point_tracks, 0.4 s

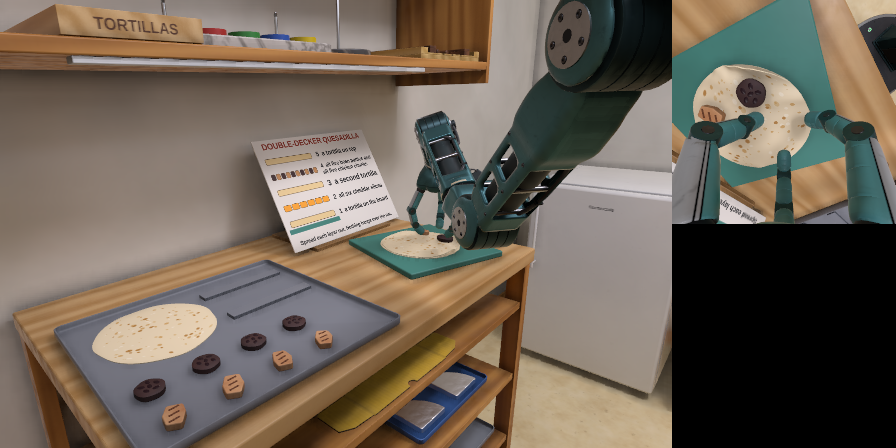R 236 8 1038, 3 95 30, -41 28 -87, 56, tips 0 -36 153, 31 18 152, -31 18 152. Base. Camera 384, -3 -96 -28
0: (437.4, 176.1, 1.003)
1: (438.7, 222.0, 1.071)
2: (431.7, 231.2, 1.005)
3: (0.000, -0.036, 0.153)
4: (0.031, 0.018, 0.152)
5: (-0.031, 0.018, 0.152)
base: (0.000, 0.000, 0.000)

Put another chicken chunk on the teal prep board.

0: (419.0, 184.2, 0.924)
1: (420.8, 233.5, 0.992)
2: (413.9, 244.1, 0.925)
4: (0.032, 0.018, 0.153)
5: (-0.032, 0.018, 0.153)
